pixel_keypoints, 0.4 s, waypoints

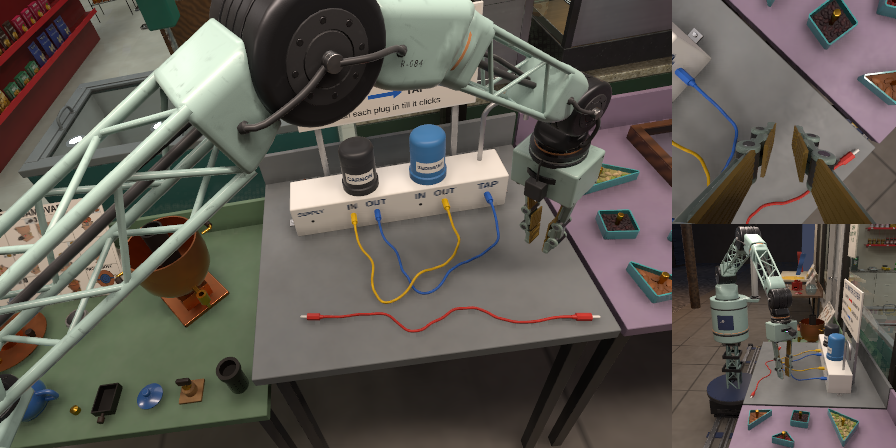R 425 25 909, 23 62 75, 62 49 -61, 28. Camera 832, -15 -69 -71

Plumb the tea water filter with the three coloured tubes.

R742515435727560440740588433
